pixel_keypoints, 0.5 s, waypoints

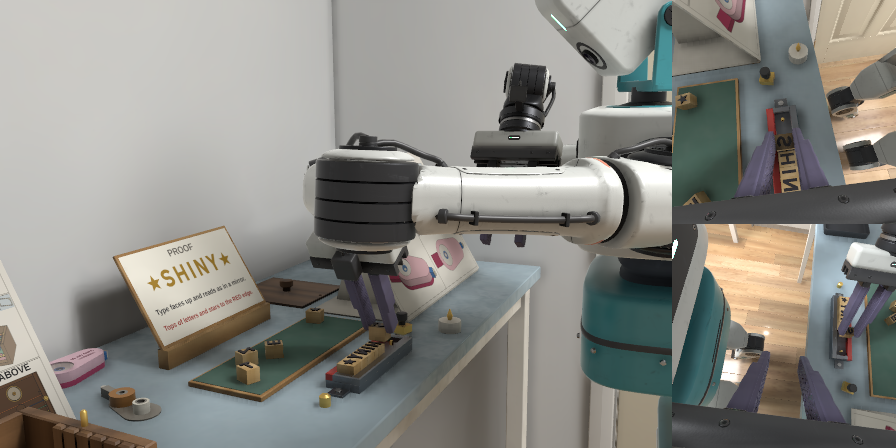R 250 18 1053, -21 94 -28, -88 -6 47, 40. L 64 143 1044, 26 78 57, 88 6 -47, 25. Base. Camera 391, -3 -98 -18

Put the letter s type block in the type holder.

R676408500 L523573503548663509536661498 B500500500
